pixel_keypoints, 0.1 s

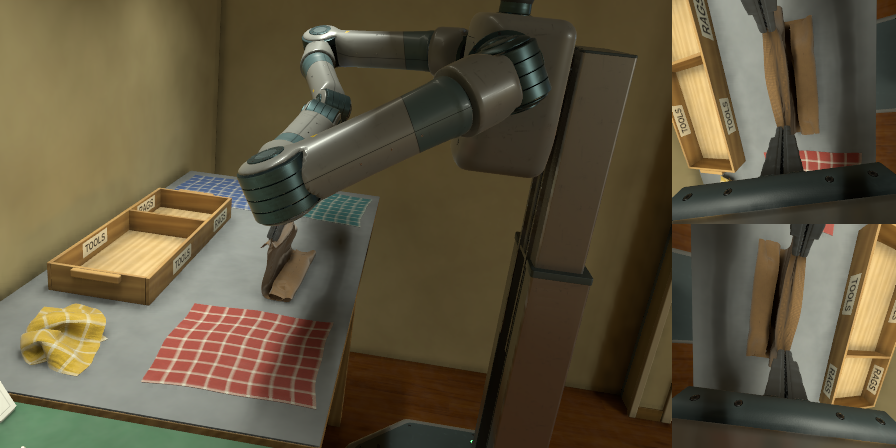R -105 -38 1482, -38 86 35, -92 -40 0, 1. L -129 20 1316, -38 86 35, 92 40 0, 1. Base. Camera 604, 10 -94 -34

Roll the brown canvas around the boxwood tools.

R494419499474485499469480499 L482450499460523499454518499 B500500500
